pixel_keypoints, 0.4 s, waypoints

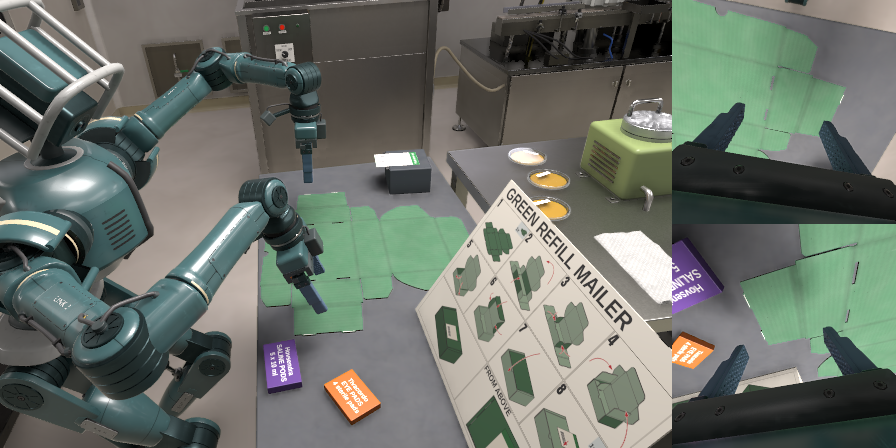R -31 113 864, 39 74 55, -6 -58 82, 91. L -66 -132 1125, 2 85 53, -6 -53 84, 91. Base. Camera 648, -5 -83 -55

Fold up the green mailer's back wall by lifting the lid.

R455548524485649523483586521 L482368582482422573482450579 B500500500
